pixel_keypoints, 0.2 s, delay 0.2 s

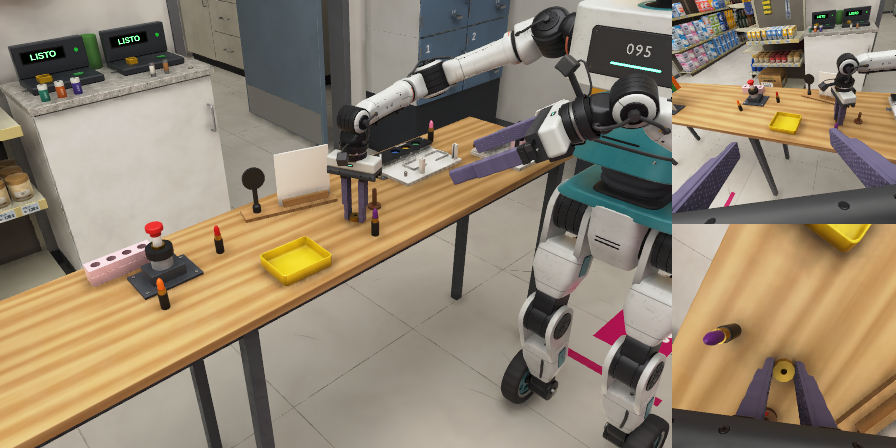R 49 -22 1436, 4 86 51, -88 -21 42, 29. L 231 -110 955, -74 25 62, 47 -47 75, 128. Base. Camera 1531, -4 -86 -51

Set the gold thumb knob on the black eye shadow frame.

R517415494525481496512476493 L701366500 B500500500
